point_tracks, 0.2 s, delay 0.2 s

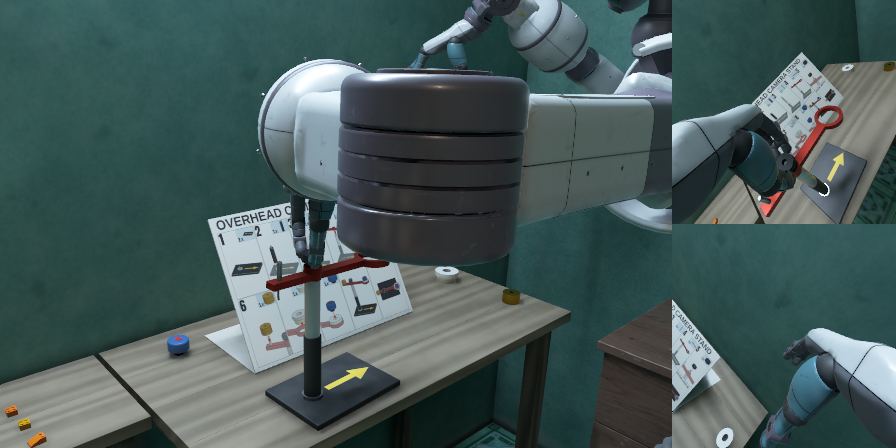R 243 -309 1488, -1 95 30, -86 -16 48, 119, tips 21 -14 152, 34 130 154, 9 130 155. L -38 41 1002, -1 95 30, 24 29 -93, 29, tips 21 -33 154, 34 -84 155, 9 -81 155. Camera 627, 1 -95 -31
0: (441.6, 38.3, 1.451)
1: (466.8, 93.4, 1.454)
2: (411.2, 89.6, 1.521)
3: (0.021, -0.014, 0.152)
4: (0.034, 0.130, 0.154)
5: (0.009, 0.130, 0.155)
10: (310.5, 175.1, 0.967)
11: (314.0, 254.4, 0.980)
12: (307.6, 244.1, 1.025)
13: (0.021, -0.033, 0.154)
14: (0.034, -0.084, 0.155)
15: (0.009, -0.081, 0.155)

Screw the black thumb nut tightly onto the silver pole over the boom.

0: (441.3, 38.4, 1.451)
1: (466.5, 93.5, 1.454)
2: (411.0, 89.7, 1.521)
5: (0.008, 0.130, 0.155)
10: (309.8, 175.1, 0.966)
11: (312.1, 252.4, 0.988)
12: (308.5, 245.7, 1.017)
13: (0.022, -0.042, 0.151)
14: (0.033, -0.078, 0.154)
15: (0.009, -0.079, 0.153)
